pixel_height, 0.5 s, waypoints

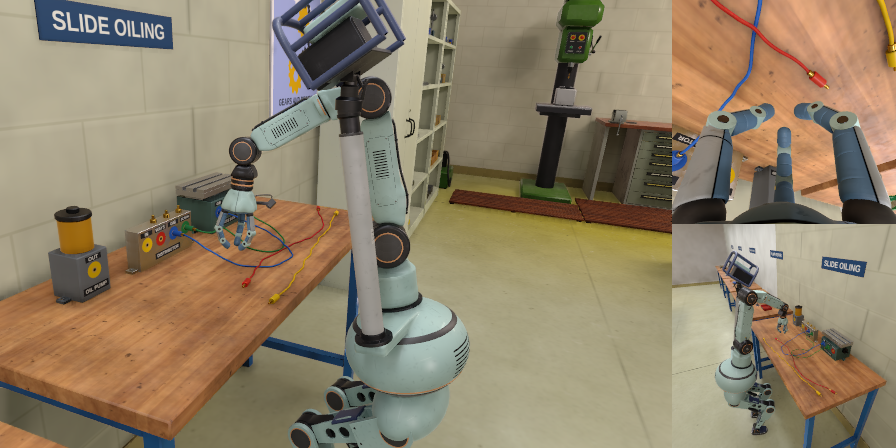R -248 476 1216, -10 99 -11, -3 -12 -99, 27, tips 0 -21 146, 19 11 146, -19 11 147. Base. Camera 575, 2 32 95, 100 -5 0

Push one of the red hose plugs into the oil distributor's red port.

R250255079511449494501t500500500i500500500m500501500
